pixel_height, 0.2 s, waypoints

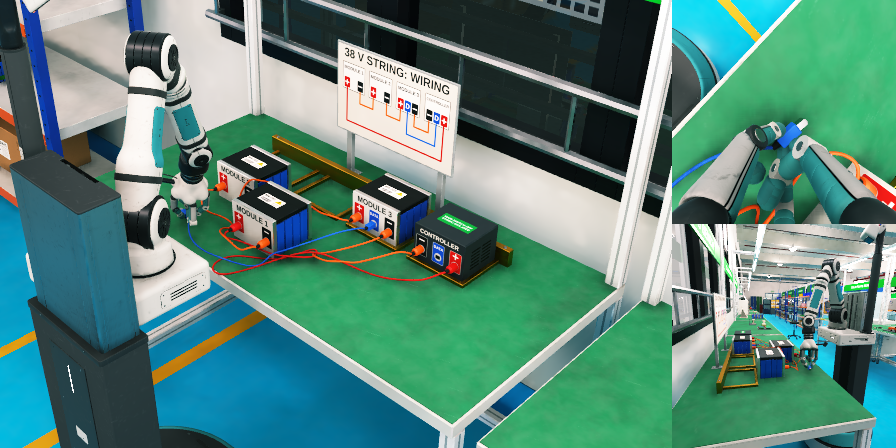R -405 1360 2148, -22 93 29, 79 0 61, 12, tips 0 -10 149, -20 6 93, 7 14 144, -9 14 145, -26 -8 108. Base. Camera 1394, 0 54 84, 100 -1 0

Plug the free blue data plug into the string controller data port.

R188205070495509498488t500519488i500500500m495488493r503493497l500500500 B500500500
